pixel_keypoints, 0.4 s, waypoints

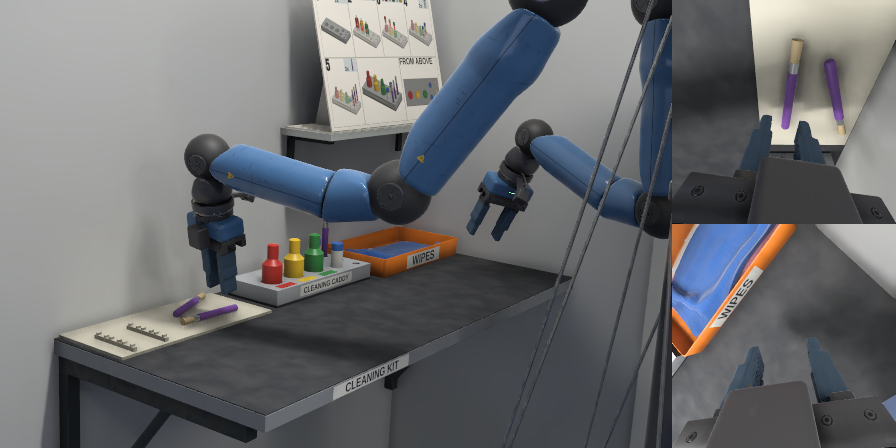R 309 13 2033, -37 82 44, 91 22 36, 50. L -194 98 1656, 5 92 40, -70 -25 67, 28. Base. Camera 517, 5 -98 -21

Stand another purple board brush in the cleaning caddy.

R672436500 L356531496362621498380630499 B500500500
